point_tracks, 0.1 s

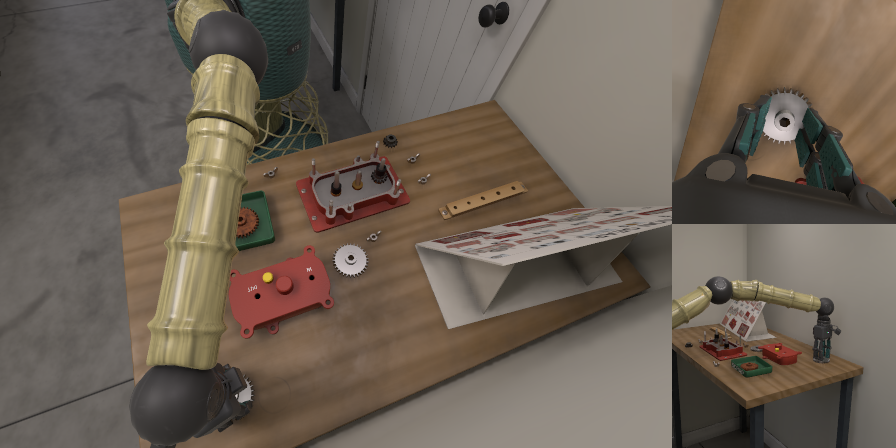R -185 299 560, -4 46 89, -54 -76 37, 44. Base. Camera 672, 4 -46 -88
0: (206.8, 396.1, 0.454)
1: (236.2, 413.5, 0.548)
2: (220.7, 378.0, 0.572)
base: (0.000, 0.000, 0.000)

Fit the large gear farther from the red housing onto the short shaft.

0: (206.3, 395.9, 0.455)
1: (230.8, 401.9, 0.557)
2: (224.9, 388.5, 0.566)
